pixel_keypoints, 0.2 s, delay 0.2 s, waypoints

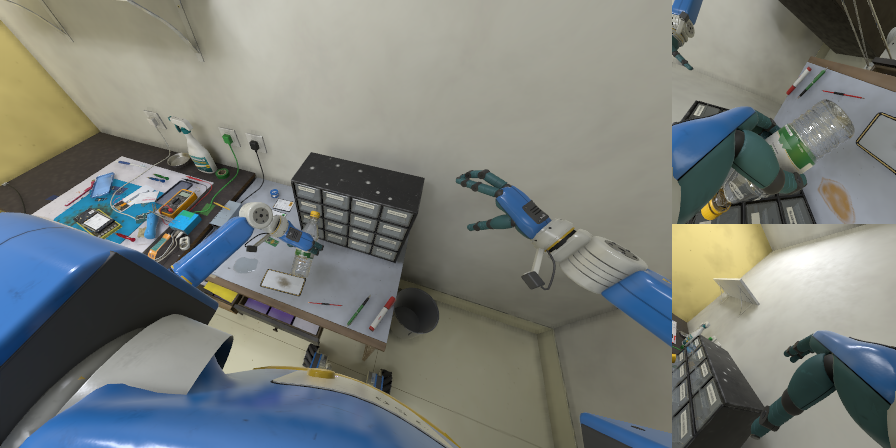R 298 -45 505, -41 -12 90, -34 -90 -28, 96, tips 15 -12 123, 21 106 124, 4 106 125. L -95 83 752, 13 34 93, -94 -25 22, 48, tips 16 -13 124, 21 -77 125, 4 -75 125. Base. Head 17 53. Camera 1501, 0 -61 -80

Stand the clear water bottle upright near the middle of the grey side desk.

R695473499634503499625433500 L447527530456516528470521532t501474496i500518497m500511498 E500500
